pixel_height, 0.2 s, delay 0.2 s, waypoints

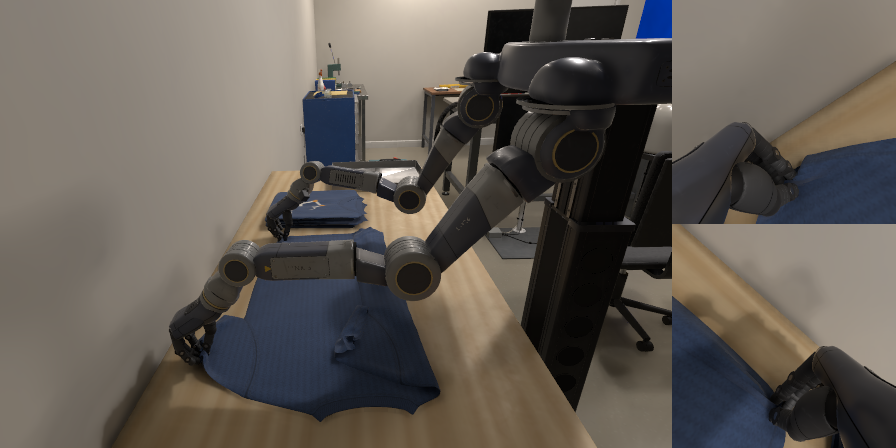R -197 553 1118, -1 100 0, -100 -1 -5, 0, tips 15 35 125, 22 51 126, 3 51 126, -12 47 122, -28 49 110. L -297 554 612, -1 100 0, 100 1 6, 0, tips 15 -36 125, 21 -51 126, 4 -48 126, -13 -47 122, -28 -49 109. Base. Camera 570, -1 42 91, 100 3 0

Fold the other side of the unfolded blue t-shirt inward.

R282234024500500499499t501514496i499491497m501496498r500500500l500500500 L205339042500501499501t501486496i499506498m500505498r500500500l501500500 B501500500
